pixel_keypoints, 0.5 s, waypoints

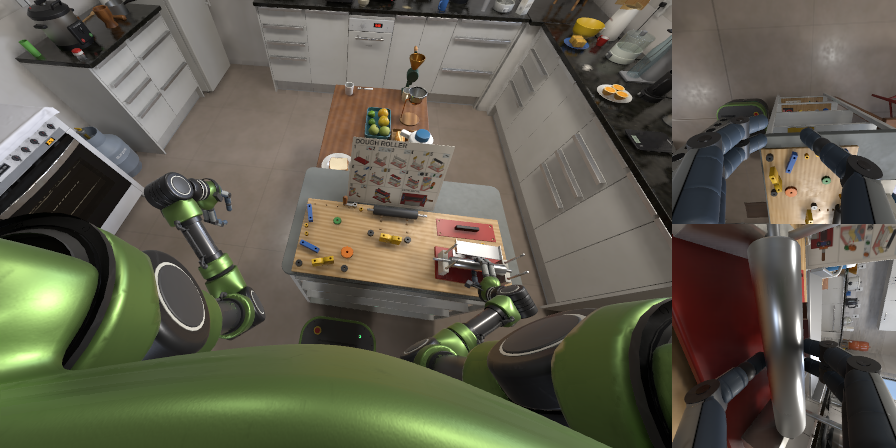R 547 167 871, 15 -52 84, 8 -84 -53, 35, tips 0 -26 144, 12 26 146, -12 26 146. L -382 -33 770, 0 47 88, 27 -85 45, 35, tips 0 26 145, 12 -26 146, -12 -26 146. Base. Head 8 62. Camera 1825, 0 -47 -88

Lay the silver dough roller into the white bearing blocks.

R653600492636573496643554489t500495500i500505500m500505500 L371453501394472503384496497t500500500i500500500m500500500 B500500500
